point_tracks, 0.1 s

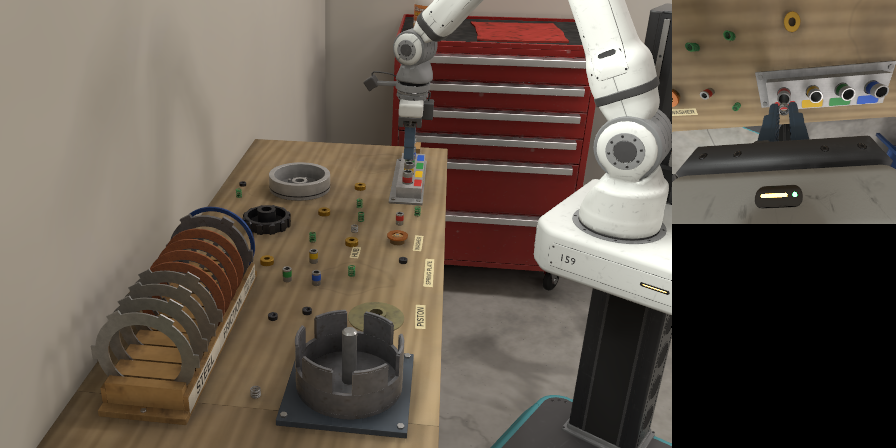R 155 -153 1598, -1 90 44, 13 -44 89, 12. Base. Camera 666, 0 -90 -44
0: (411.1, 95.9, 1.545)
1: (407.5, 153.6, 1.584)
2: (408.2, 148.2, 1.612)
base: (0.000, 0.000, 0.000)

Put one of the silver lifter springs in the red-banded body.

0: (410.9, 99.3, 1.548)
1: (407.5, 155.7, 1.592)
2: (407.9, 152.3, 1.610)
